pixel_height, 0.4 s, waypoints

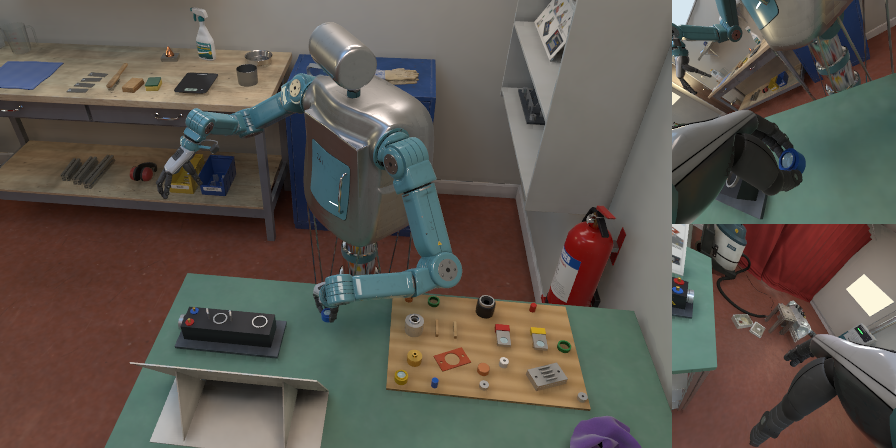R -504 1034 1438, 0 100 0, -83 0 -56, 96, tips 15 -12 123, 21 106 124, 4 106 125. L -40 1173 1034, 0 100 0, 48 0 -88, 28, tips 15 -25 124, 24 -68 125, 6 -68 125. Base. Camera 1283, -1 64 77, 100 1 0

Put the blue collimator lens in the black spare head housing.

R181187249500500500500 L273312117500500501485t502481495i499511497m500509497 B500500500
